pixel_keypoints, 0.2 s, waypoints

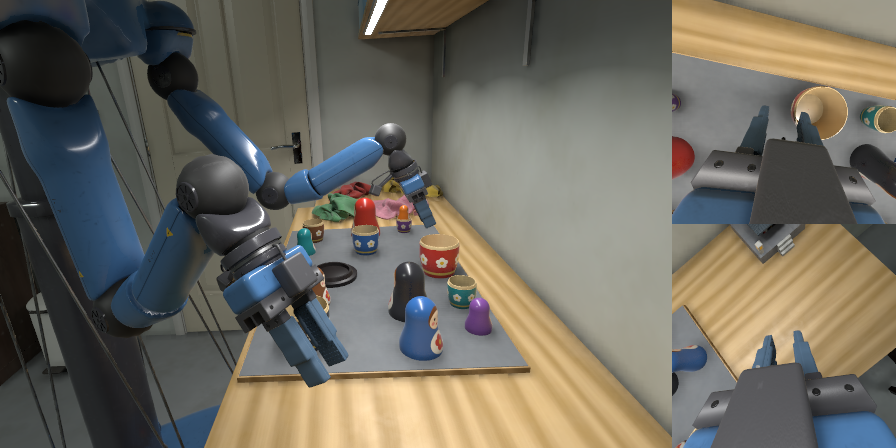R -13 149 421, 54 84 -4, -52 30 -80, 28. L 232 -14 998, 46 84 29, 0 32 -95, 42. Base. Camera 449, -6 -95 -32

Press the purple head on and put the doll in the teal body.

R428565500 L574439441600509432596495443 B500500500
